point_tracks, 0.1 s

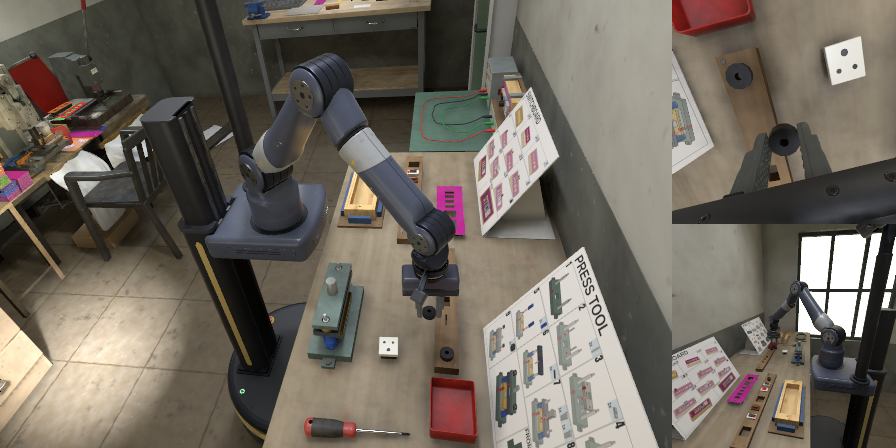R 202 188 926, 12 77 62, -99 2 17, 29. Base. Camera 1680, -12 -77 -62
0: (429.1, 270.8, 0.852)
1: (439.9, 310.0, 0.922)
2: (416.7, 309.7, 0.930)
base: (0.000, 0.000, 0.000)

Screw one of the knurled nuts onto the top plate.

0: (408.3, 255.3, 0.861)
1: (413.5, 294.8, 0.934)
2: (404.1, 295.5, 0.936)
